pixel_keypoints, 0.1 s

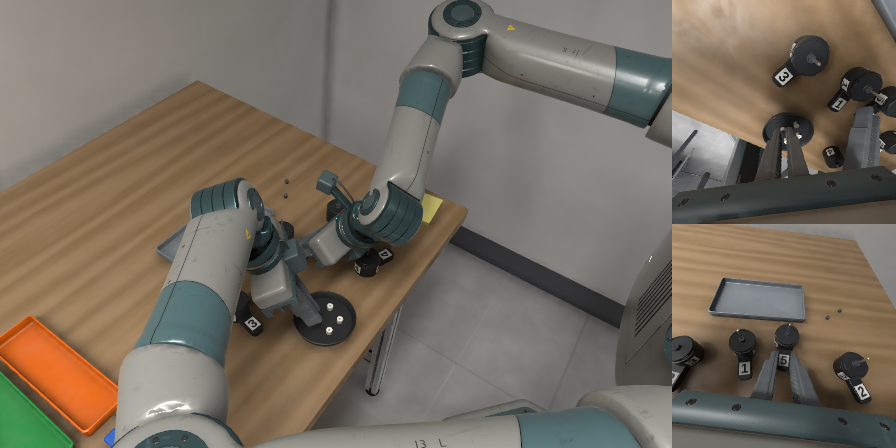R -64 41 932, -54 21 82, 64 -54 55, 21. L -39 138 811, 35 59 73, -19 -72 67, 9. Camera 726, 6 -69 -72

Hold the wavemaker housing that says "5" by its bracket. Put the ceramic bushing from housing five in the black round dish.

R499513500460538506467528494 L441571500473622497475638504
